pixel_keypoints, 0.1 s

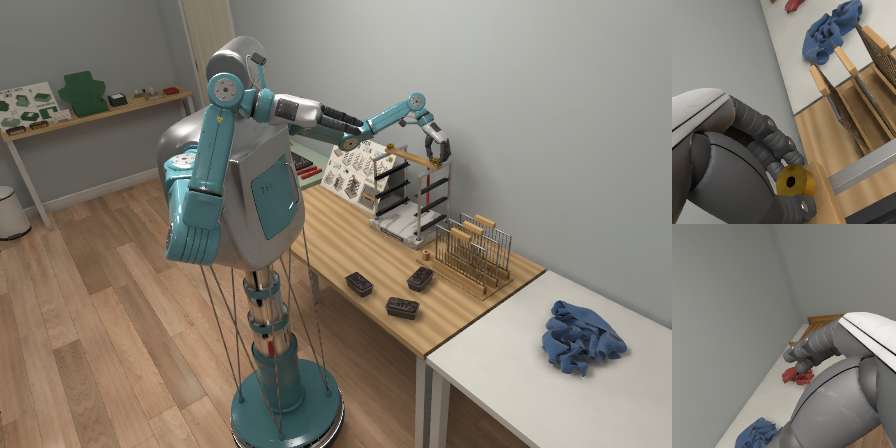R 0 -210 955, 67 6 74, 69 32 -65, 96, tips 15 -12 123, 21 106 124, 4 106 125. L 375 -240 1752, 8 85 52, -75 -30 59, 21, tips 16 -27 124, 24 -63 126, 6 -62 125. Base. Camera 1871, -8 -85 -52

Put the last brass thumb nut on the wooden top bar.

R456323500480337500519353500 L600357500597401499601404502t502483495i498510497m500506498 B500500500
